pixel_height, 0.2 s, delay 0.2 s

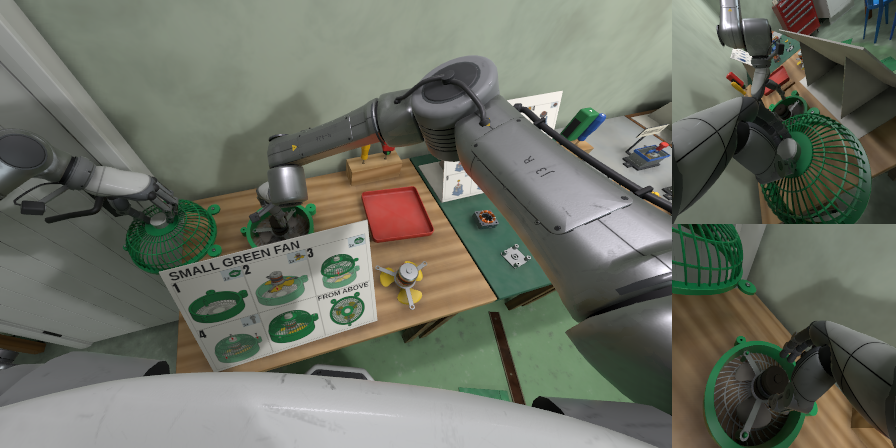R -175 614 449, 0 100 0, -58 0 81, 62, tips 12 12 134, 25 90 136, 7 91 135, -11 90 132. L -416 504 360, 0 100 1, -96 0 -27, 29, tips 15 -28 134, 25 -73 136, 7 -72 136, -11 -66 131. Base. Head 5 56. Camera 730, 0 83 56, 100 0 0

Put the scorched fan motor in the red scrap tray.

R276221079500500499484t502508500i500491500m500491500r500491500 L157217226500500500485t500462485i497526491m500513495 B500500500 E500500
